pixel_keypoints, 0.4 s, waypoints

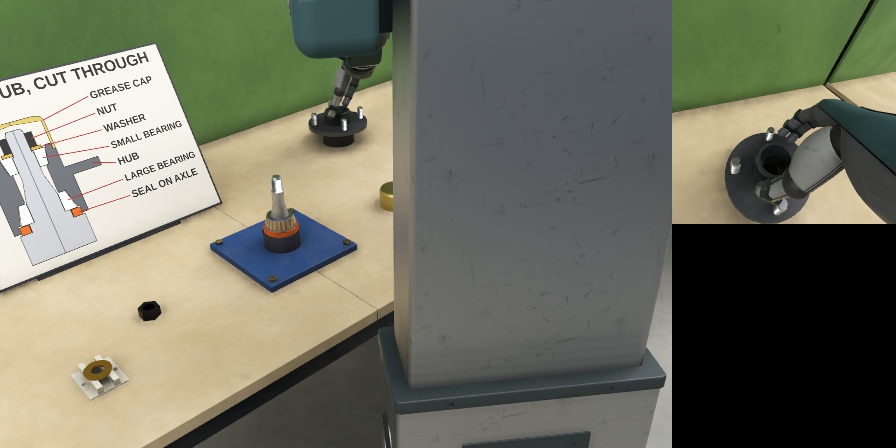R 4 -246 1464, -33 76 56, 28 -49 83, 65, tips 15 6 125, 24 86 125, 7 86 126. Base. Camera 599, -5 -86 -50

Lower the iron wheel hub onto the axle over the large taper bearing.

R522257506497342509506324502t500506500i500494500m500493500 B500500501
